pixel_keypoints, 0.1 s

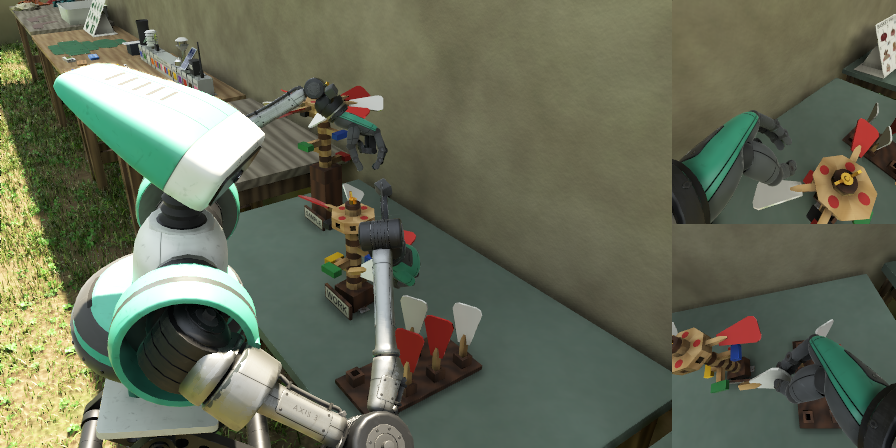R 93 87 1156, -40 34 85, 92 17 36, 0, tips 15 37 124, 24 51 126, 6 52 125, -10 42 56, -22 42 50. L 77 -144 1396, 11 99 7, -98 12 -17, 23, tips 15 -27 124, 24 -66 125, 6 -66 125, -10 -40 66, -21 -39 60. Base. Camera 1629, -3 -88 -48

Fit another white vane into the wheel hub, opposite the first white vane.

R572550494538556500545562499t501512495i498494498m500494498r500500500l501499501 L525336500520412500540409500t500501500i500500500m500500500r500500500l500500500 B500500500
